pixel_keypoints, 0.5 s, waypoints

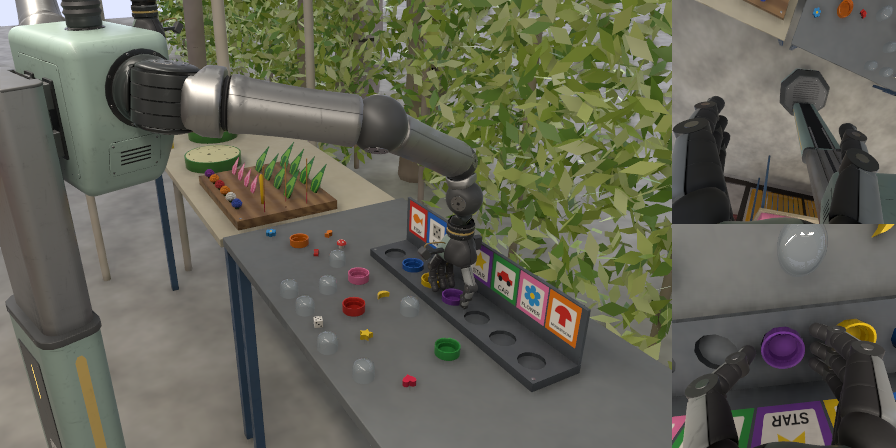R 264 152 1399, -1 89 46, -42 -42 80, 63, tips 0 -43 145, 23 37 147, 0 38 147, -23 37 147. L -439 -347 1504, 2 91 42, 69 29 -67, 126, tips 0 76 145, 23 -74 147, 0 -74 147, -23 -74 147. Base. Camera 780, -2 -90 -43

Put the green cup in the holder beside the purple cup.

R621534440627624439603591446t500500500i500503500m500502500r500503500 L312209500 B500500500
